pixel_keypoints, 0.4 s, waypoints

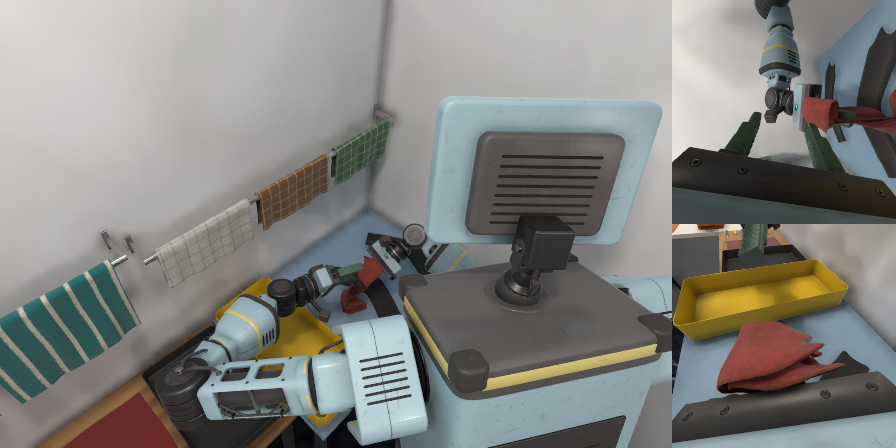R 71 168 1239, -77 63 7, -55 -72 42, 5. L 45 128 1110, 85 -25 47, -32 46 83, 60. Base. Camera 1099, 2 -72 -70

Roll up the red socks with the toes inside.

R557545488525585494519570492 L476593500509577501521569498 B500500500
